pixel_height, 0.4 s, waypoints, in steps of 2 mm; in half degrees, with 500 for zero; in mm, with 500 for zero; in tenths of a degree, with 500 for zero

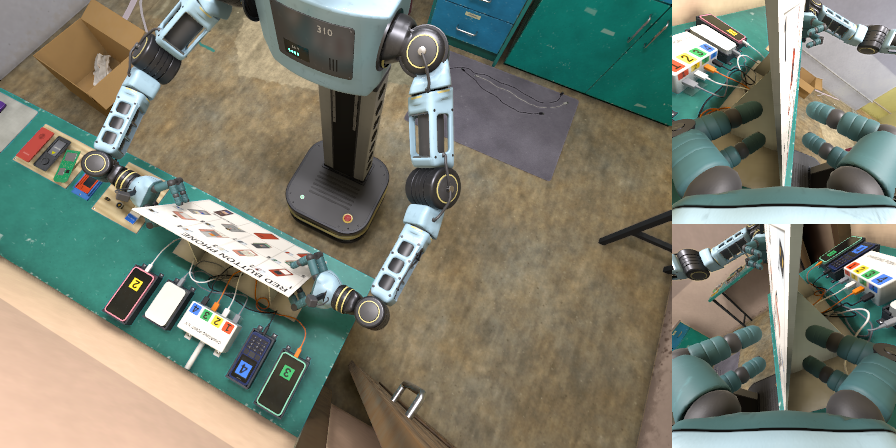R -393 822 312, 85 29 -44, -53 49 -69, 38, tips 19 -27 111, 19 27 111, -19 27 112, -19 -27 111. L -113 821 160, -84 28 46, 28 -49 83, 38, tips 19 27 112, 19 -27 112, -19 -27 111, -19 27 111. Base. Camera 1774, -1 95 32, 100 1 0

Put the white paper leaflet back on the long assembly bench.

R176209476500500500499t500500500i500501500m500501500r500499500 L296274477500500500501t500500500i500500500m500499500r500500500 B500500500
